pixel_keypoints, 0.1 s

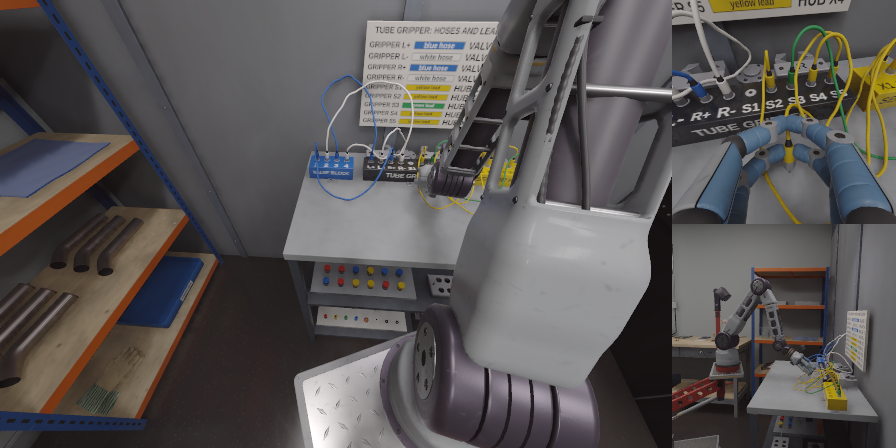R 303 -152 735, 21 -22 95, 97 18 -17, 0, tips 18 -2 146, 18 8 145, -18 17 144, -18 -6 144. Camera 500, 0 -68 -74

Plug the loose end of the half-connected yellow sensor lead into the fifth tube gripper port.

R600427490587424491594425491t500528480i500462473m500462477r500536473
